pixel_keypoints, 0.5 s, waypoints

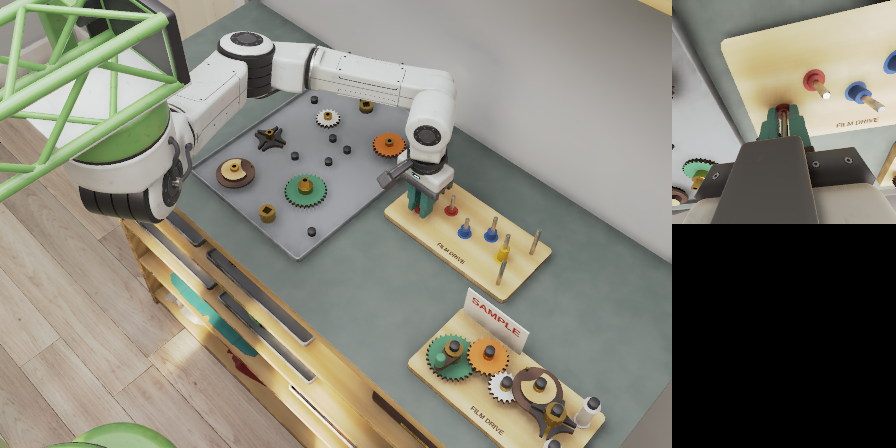R 160 -34 1360, 2 61 80, 71 55 -44, 17. Base. Camera 1916, -2 -60 -80

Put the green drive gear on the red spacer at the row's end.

R588403494573457497593479492 B500500500
